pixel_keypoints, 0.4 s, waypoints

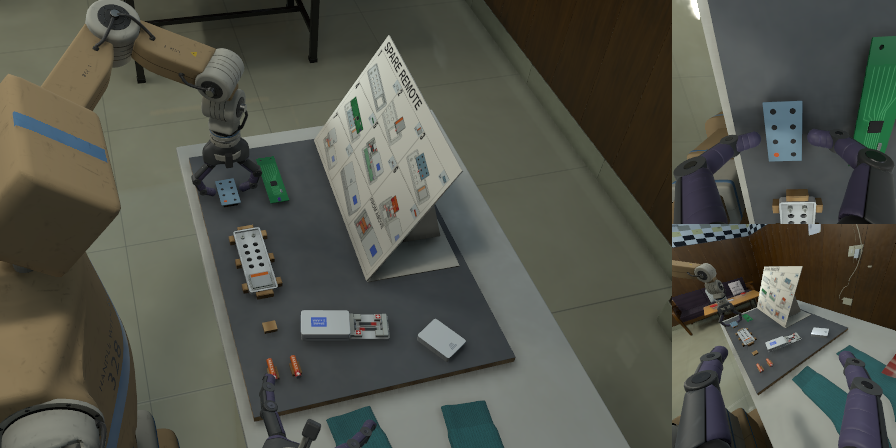R -24 244 1070, 22 -45 87, 91 41 -2, 126, tips 0 -74 146, 0 74 147. L -226 -65 1671, -6 69 72, 96 -16 24, 48, tips 0 33 131, 0 -32 132. Base. Camera 2006, 5 -69 -73

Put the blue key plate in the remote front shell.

R458860500 L390391503408451502376460503t500500500i500500500 B500500500
